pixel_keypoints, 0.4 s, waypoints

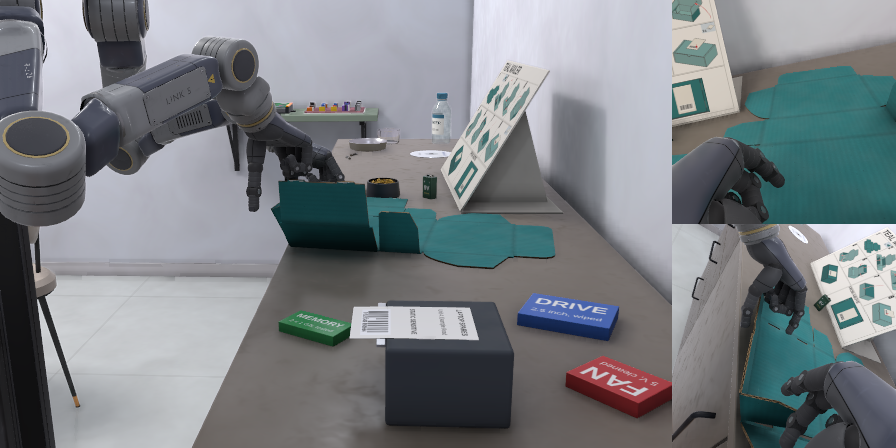R -90 -46 1108, 5 95 30, 51 -28 81, 77, tips 15 -12 123, 24 104 125, 6 56 126, -10 40 66, -21 39 60. L -32 -44 1319, 15 97 -21, -99 14 -5, 49, tips 15 -3 124, 15 -90 126, 6 -43 74, -8 -40 66, -24 -38 60. Base. Camera 342, -1 -97 -26

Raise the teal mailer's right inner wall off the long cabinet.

R435337500425464505456445495t500509502i500496501m500494500r500500500l500500500 L472367500463464500500456500t500500500i500500500m500500501r500500501l502500500 B500500500
